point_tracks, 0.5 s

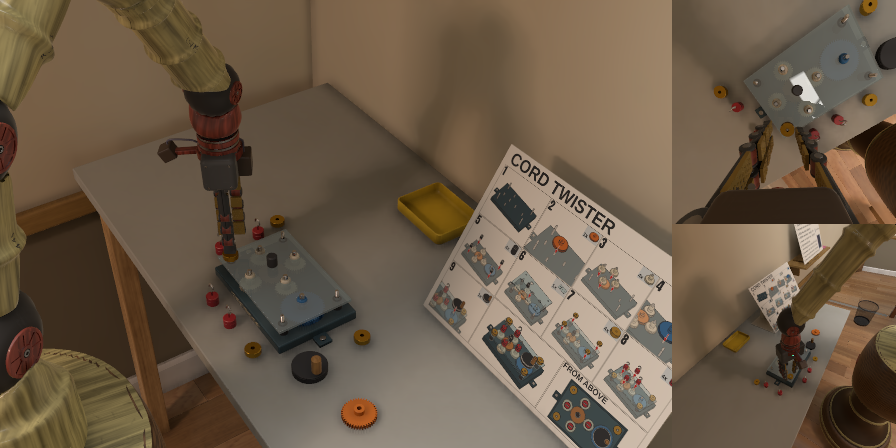R -173 15 1459, 2 76 65, 3 65 -76, 36. Base. Camera 1034, -1 -77 -64
0: (221.9, 173.7, 1.381)
1: (230.3, 221.0, 1.481)
2: (228.1, 243.5, 1.438)
base: (0.000, 0.000, 0.000)

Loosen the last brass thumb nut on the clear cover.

0: (221.6, 189.3, 1.395)
1: (232.7, 235.8, 1.493)
2: (223.5, 258.0, 1.451)
